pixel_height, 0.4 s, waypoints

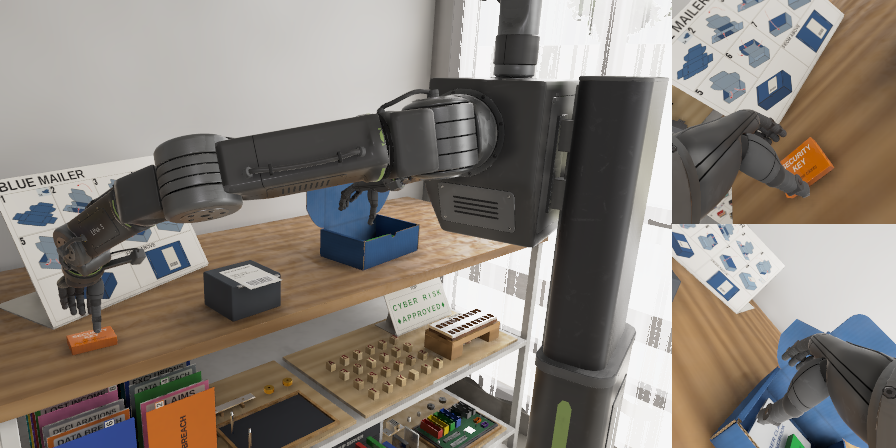R 58 345 1314, -27 95 15, -83 -31 46, 69, tips 12 -2 105, 18 80 105, 3 80 105, -10 80 102, -22 78 90. L -422 436 898, 0 100 0, 56 0 -83, 66, tips 13 -1 106, 18 -79 106, 3 -81 105, -10 -83 102, -24 -83 88. Base. Camera 487, 1 27 96, 100 -2 0

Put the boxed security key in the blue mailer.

R356212142500500500499t500500500i500500500m500500500r500500500l499503498 L092319045500500500507t500505499i500497500m500498500r500500500l500500500 B500500500
